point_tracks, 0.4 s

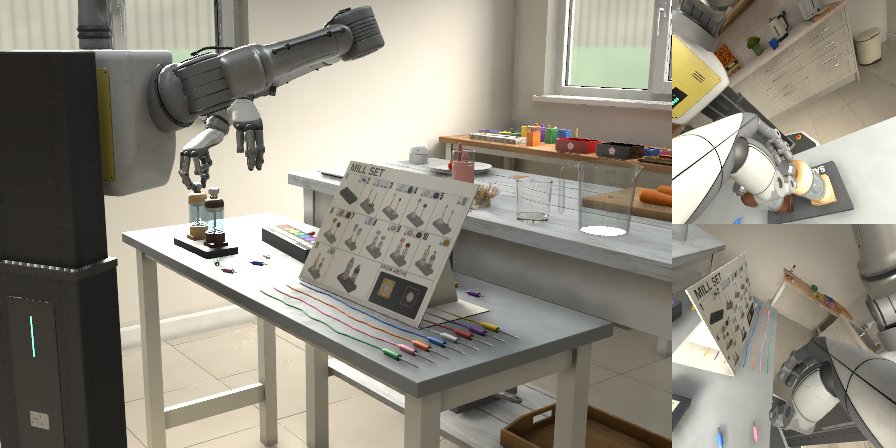R -194 -144 1898, 1 98 22, 25 21 -95, 38, tips 14 23 134, 25 78 135, 7 78 135, -11 43 71. L -371 -108 2167, 1 98 22, 65 -17 74, 21, tips 15 -32 134, 26 -68 135, 6 -69 135, -11 -46 61. Base. Camera 529, 0 -98 -22
0: (250.6, 109.7, 1.872)
1: (250.2, 159.6, 1.925)
2: (254.0, 163.1, 1.871)
3: (0.014, 0.023, 0.134)
4: (0.025, 0.078, 0.135)
5: (0.007, 0.078, 0.135)
6: (-0.011, 0.043, 0.071)
10: (193.9, 137.7, 2.141)
11: (201.7, 181.7, 2.182)
12: (189.9, 183.7, 2.151)
13: (0.015, -0.032, 0.134)
14: (0.026, -0.068, 0.135)
15: (0.006, -0.069, 0.135)
16: (-0.011, -0.046, 0.061)
base: (0.000, 0.000, 0.000)

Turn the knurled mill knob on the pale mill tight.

0: (250.5, 109.7, 1.872)
1: (250.1, 159.6, 1.926)
2: (253.9, 163.1, 1.870)
6: (-0.011, 0.044, 0.071)
10: (193.9, 137.5, 2.140)
11: (202.2, 181.4, 2.182)
12: (189.4, 183.5, 2.150)
13: (0.015, -0.030, 0.133)
14: (0.026, -0.070, 0.135)
15: (0.006, -0.072, 0.135)
16: (-0.011, -0.045, 0.061)
